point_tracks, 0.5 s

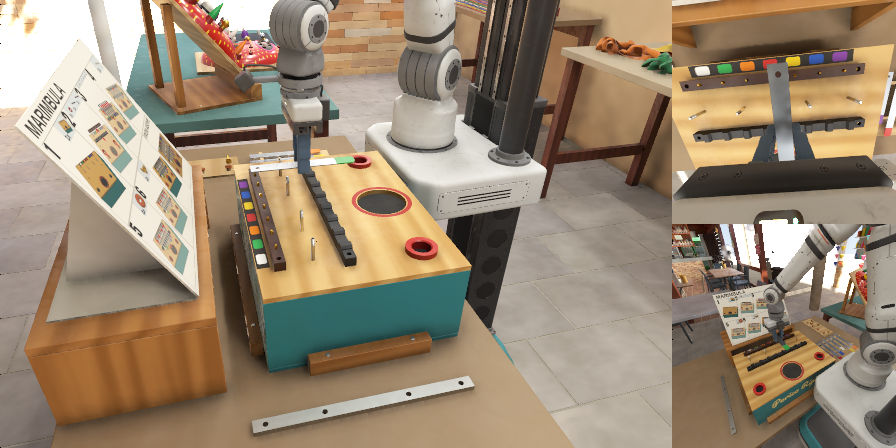R -59 -106 860, -2 84 54, -25 -52 81, 23. Base. Camera 609, 1 -85 -53
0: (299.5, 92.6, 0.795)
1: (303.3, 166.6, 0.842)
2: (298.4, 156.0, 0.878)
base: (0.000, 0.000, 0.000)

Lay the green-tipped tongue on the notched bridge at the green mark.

0: (316.7, 136.0, 0.735)
1: (318.5, 209.5, 0.791)
2: (315.6, 203.4, 0.807)
